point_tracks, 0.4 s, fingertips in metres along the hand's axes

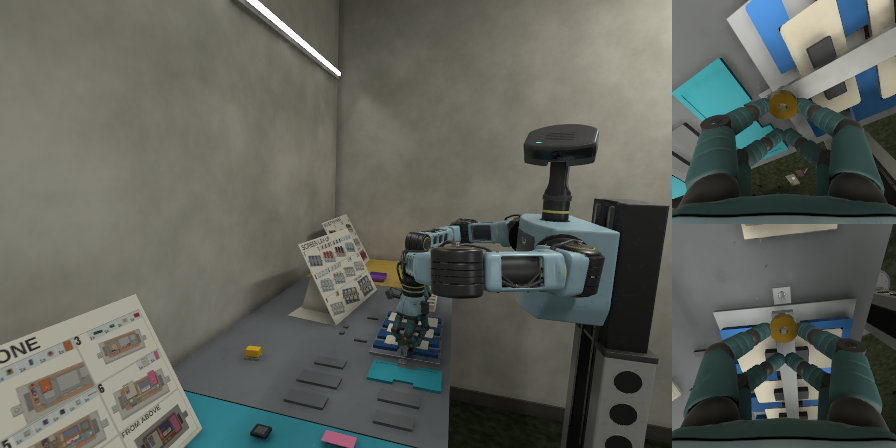R 276 281 1275, -2 99 15, 92 7 -38, 23, tips 18 -20 131, 19 19 131, -19 8 127, -19 -6 127. L 206 321 1004, -2 99 14, 74 -8 66, 23, tips 19 18 131, 19 -21 131, -19 -7 128, -19 7 128. Base. Camera 521, 2 -99 -15
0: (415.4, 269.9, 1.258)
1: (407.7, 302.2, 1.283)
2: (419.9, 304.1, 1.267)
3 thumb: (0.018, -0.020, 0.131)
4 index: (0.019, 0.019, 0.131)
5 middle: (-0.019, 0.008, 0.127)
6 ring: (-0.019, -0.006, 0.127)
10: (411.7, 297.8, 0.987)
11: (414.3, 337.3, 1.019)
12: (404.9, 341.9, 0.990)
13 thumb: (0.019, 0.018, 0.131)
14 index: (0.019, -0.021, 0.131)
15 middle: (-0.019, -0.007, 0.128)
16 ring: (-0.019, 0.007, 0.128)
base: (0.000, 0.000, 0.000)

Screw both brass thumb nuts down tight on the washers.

0: (411.8, 269.1, 1.268)
1: (408.0, 300.7, 1.299)
2: (412.5, 303.5, 1.272)
3 thumb: (0.018, -0.019, 0.130)
4 index: (0.019, 0.019, 0.130)
10: (409.6, 298.1, 0.983)
11: (411.9, 339.1, 1.006)
12: (403.1, 340.6, 0.996)
13 thumb: (0.019, 0.011, 0.128)
14 index: (0.019, -0.006, 0.126)
15 middle: (-0.019, -0.003, 0.127)
16 ring: (-0.019, 0.003, 0.127)
base: (0.000, 0.000, -0.001)
